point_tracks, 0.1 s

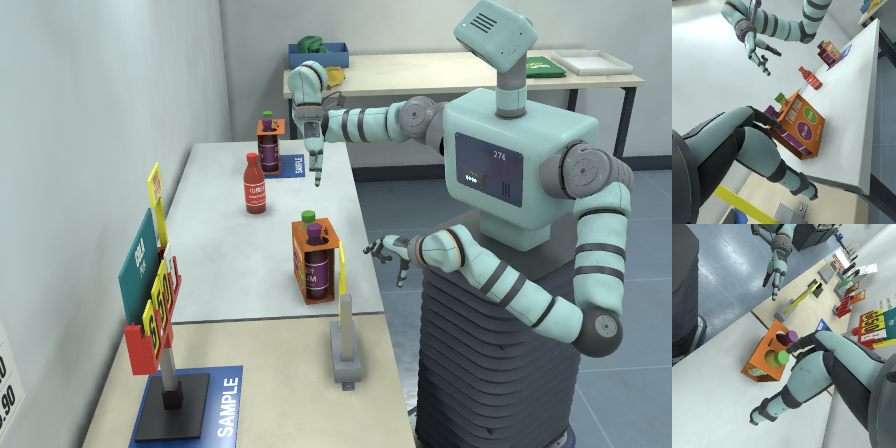R -45 -124 1478, 0 77 64, 6 64 -77, 61, tips 13 -11 103, 13 89 103, 5 36 62. L 98 89 1334, -34 65 68, 68 67 -30, 60, tips 13 10 103, 13 -89 104, 5 -36 62. Base. Camera 823, -2 -89 -46
0: (314.5, 124.1, 1.401)
1: (314.7, 159.2, 1.509)
2: (316.1, 179.4, 1.447)
3: (0.013, -0.011, 0.103)
4: (0.013, 0.089, 0.103)
5: (0.005, 0.036, 0.062)
10: (406.1, 228.8, 1.252)
11: (395.8, 279.1, 1.322)
12: (368.8, 252.6, 1.346)
13: (0.013, 0.010, 0.103)
14: (0.013, -0.089, 0.104)
15: (0.005, -0.036, 0.062)
base: (0.000, 0.000, 0.000)

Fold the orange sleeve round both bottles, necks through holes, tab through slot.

done
